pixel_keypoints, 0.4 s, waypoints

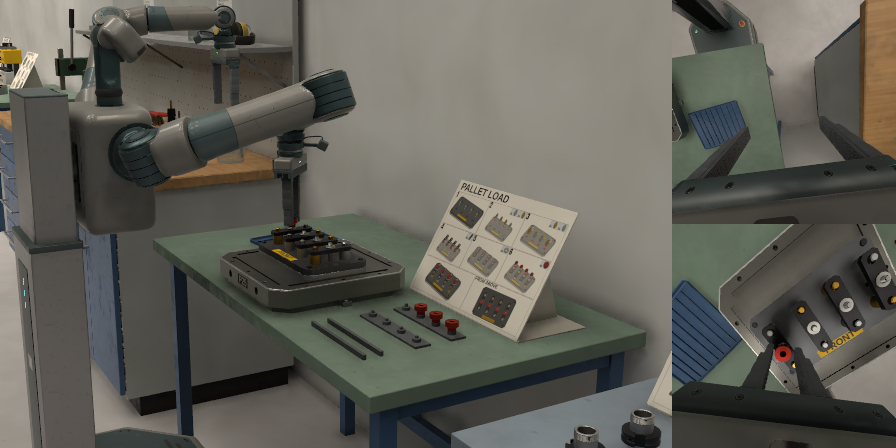R -115 -13 2364, 0 97 24, -28 23 -93, 38. L -344 -383 2856, 0 97 24, -47 -21 86, 128. Base. Camera 703, 0 -97 -24

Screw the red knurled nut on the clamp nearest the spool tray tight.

R454423500448488497462494503 L389259500 B500500500
